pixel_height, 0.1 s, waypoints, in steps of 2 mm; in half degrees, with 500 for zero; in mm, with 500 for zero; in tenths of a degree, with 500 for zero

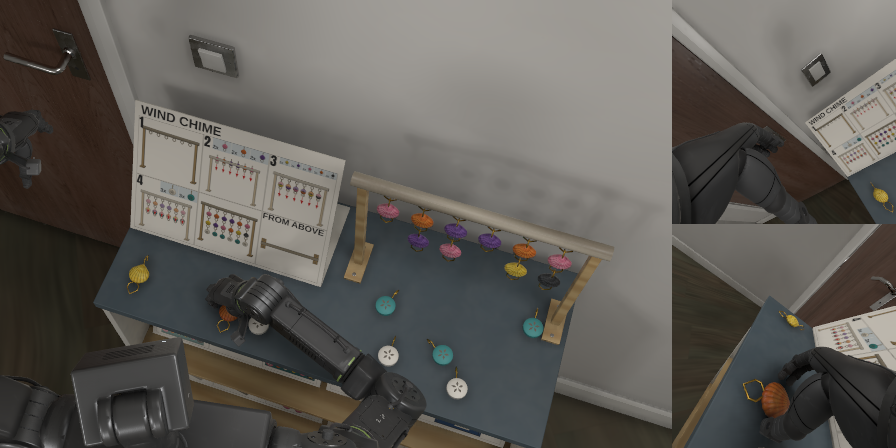R -211 1675 642, 0 100 0, -81 0 58, 49, tips 13 8 105, 20 70 106, 5 71 105, -9 34 55, -18 33 50. L -468 1218 726, 0 100 0, -15 0 -99, 81, tips 13 10 103, 18 -89 104, 3 -90 105, -11 -90 102, -24 -88 86. Base. Camera 2455, 0 90 44, 100 0 0

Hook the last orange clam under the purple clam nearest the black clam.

R228310388500500500501t500499500i500500500m500500500r500500500l499500499 L036154618500500500500 B500500500
